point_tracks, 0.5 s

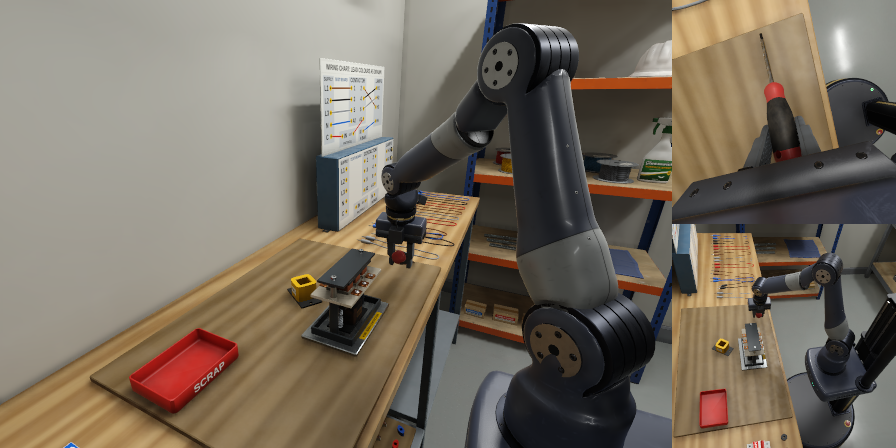R 162 92 881, 9 87 48, 89 15 -42, 33. Base. Camera 489, -1 -93 -36
0: (399.9, 217.6, 0.823)
1: (389.6, 257.7, 0.892)
2: (410.2, 261.8, 0.869)
base: (0.000, 0.000, 0.000)

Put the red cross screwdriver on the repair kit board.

0: (398.1, 241.2, 0.840)
1: (391.5, 284.0, 0.888)
2: (399.2, 285.9, 0.879)
